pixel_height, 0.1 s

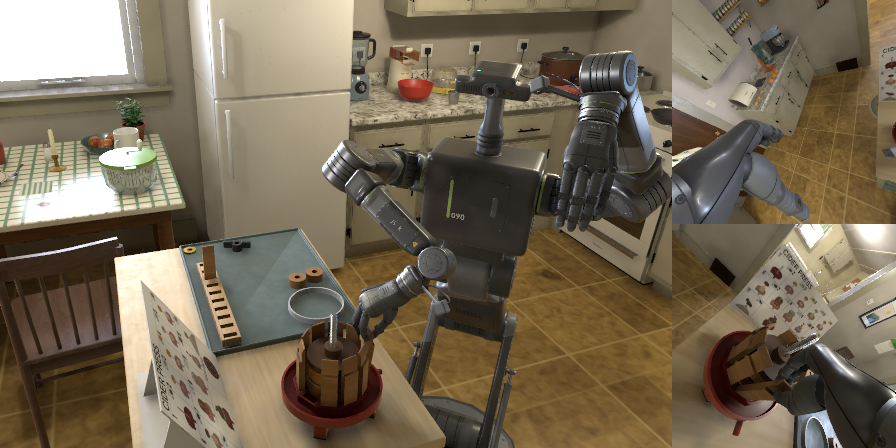R 95 809 1038, -17 97 17, -96 -13 -24, 3, tips 14 38 125, 23 55 125, 6 55 125, -10 43 56, -22 42 51. L 389 409 869, 0 100 0, 40 0 92, 96, tips 15 12 123, 21 -106 124, 4 -106 125, -13 -107 122, -28 -104 102. Base. Camera 999, 1 46 89, 100 -3 0

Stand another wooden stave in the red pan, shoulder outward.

R365337184507500493497t501520493i499489495m500492495r500499500l500500500 L567205590 B500500500
